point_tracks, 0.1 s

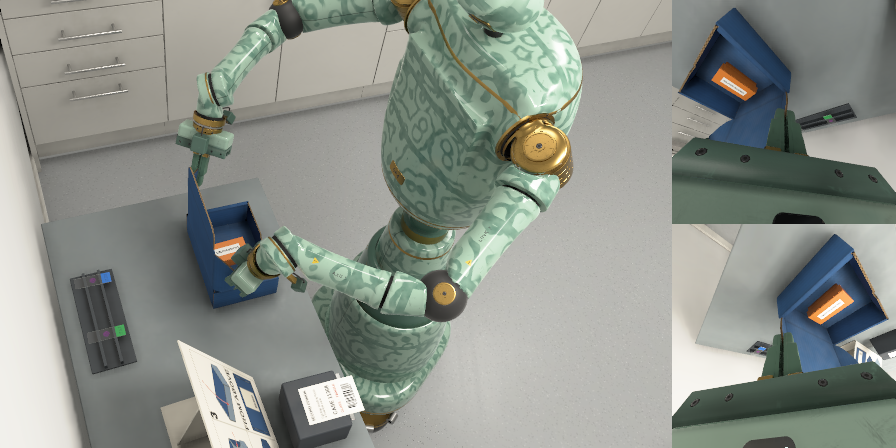R -307 -98 1633, -26 88 40, 95 30 -5, 2. L -207 109 1493, -55 29 78, -49 65 -58, 2. Base. Camera 1435, 15 -59 -80
0: (206.3, 127.8, 1.585)
1: (191.0, 177.0, 1.633)
2: (200.5, 180.0, 1.632)
10: (260.4, 262.7, 1.399)
11: (229.1, 281.0, 1.486)
12: (235.4, 273.4, 1.499)
base: (0.000, 0.000, 0.000)

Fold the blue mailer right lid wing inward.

0: (214.1, 131.0, 1.584)
1: (195.9, 178.5, 1.633)
2: (203.8, 182.1, 1.631)
10: (265.0, 256.2, 1.410)
11: (232.2, 277.5, 1.493)
12: (236.5, 270.0, 1.505)
